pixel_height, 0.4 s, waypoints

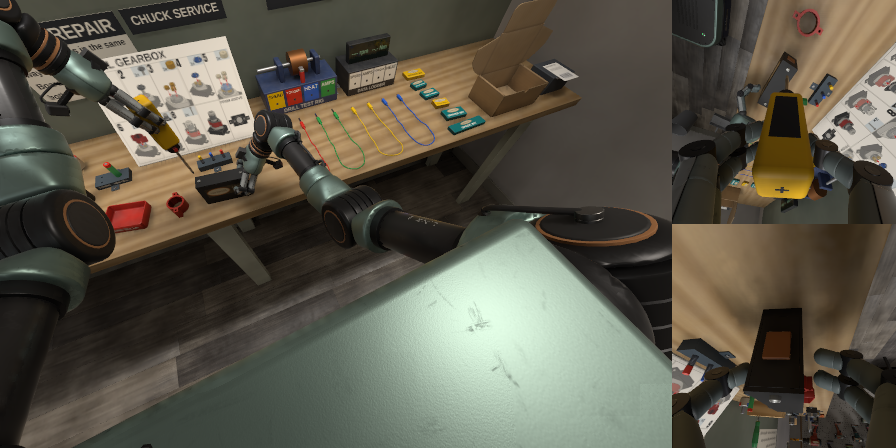R -293 593 487, -61 79 -5, 21 10 -97, 55, tips 0 -37 134, 12 36 136, -12 36 136. L -397 351 456, 29 92 26, -72 2 70, 36, tips 0 27 145, 12 -26 146, -12 -26 146. Base. Camera 649, 0 87 49, 100 0 0

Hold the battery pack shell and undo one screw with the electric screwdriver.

R238179056500500500489t500506495i500495495m500495495 L148117300500500500485t500475491i500521493m500522492
